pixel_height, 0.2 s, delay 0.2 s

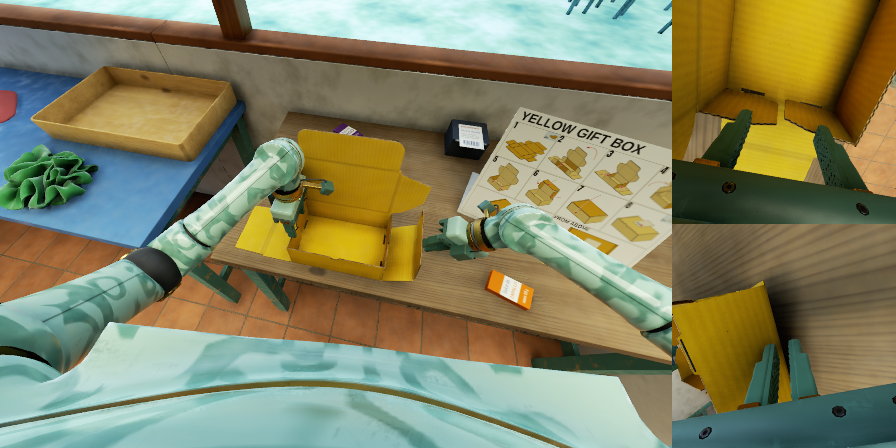R 226 546 270, -53 82 24, 80 57 -19, 12. L -103 531 331, 0 100 0, -21 0 -98, 63. Base. Head 6 59. Camera 621, 0 85 52, 100 0 0

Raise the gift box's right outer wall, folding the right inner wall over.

R403238086508507492536 L295222082499500500501 B500500500
